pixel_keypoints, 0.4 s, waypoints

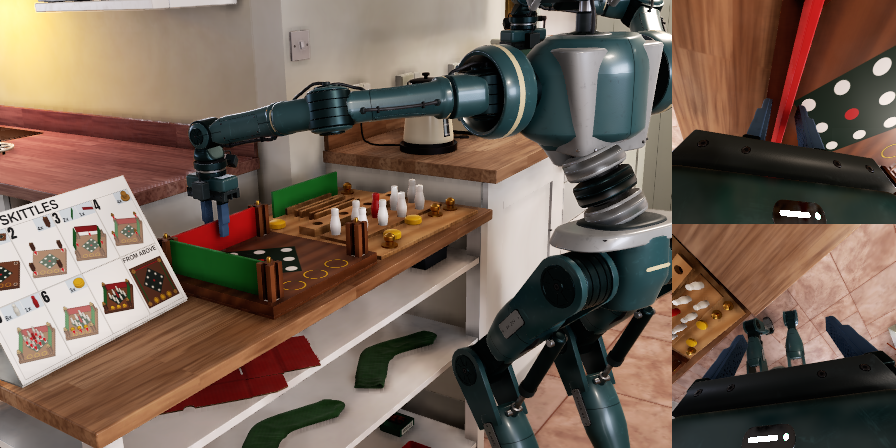R 472 -370 1945, 4 95 30, 89 -17 43, 110. L -256 12 1647, 5 95 30, 80 14 -58, 33. Base. Camera 1295, -4 -95 -30

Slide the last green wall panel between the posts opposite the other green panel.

L375397495
